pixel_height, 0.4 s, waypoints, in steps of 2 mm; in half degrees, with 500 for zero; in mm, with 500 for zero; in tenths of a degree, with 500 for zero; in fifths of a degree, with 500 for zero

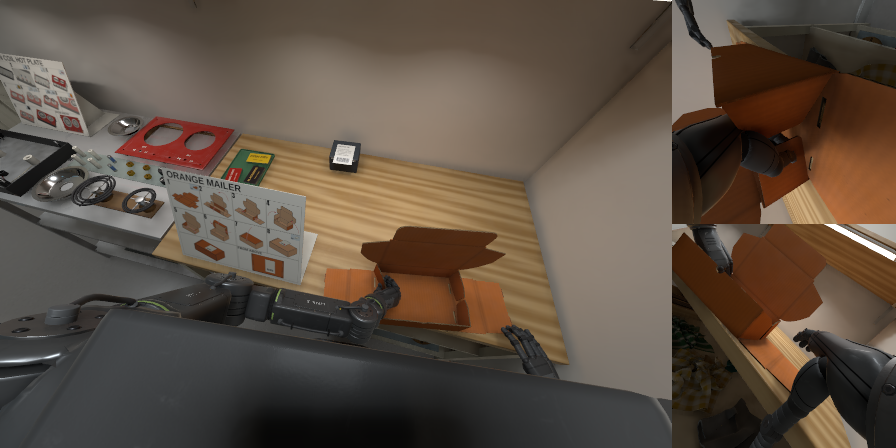R 445 674 23, -12 85 52, -19 -53 83, 81, tips 13 -31 89, 18 110 90, 3 111 91, -10 111 88, -26 105 69. L 142 678 205, -3 61 79, -98 -17 9, 0, tips 15 -34 103, 17 -44 106, 3 -39 103, -10 -35 100, -23 -40 92. Base. Head 8 58. Camera 1565, 0 85 53, 100 0 0

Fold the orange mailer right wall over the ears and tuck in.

R506327458450514496499t500512509i500484511m500484511r500485511l502487513 L381285440499502501501t505462472i497527484m501507495r501503498l500500500 B500500500
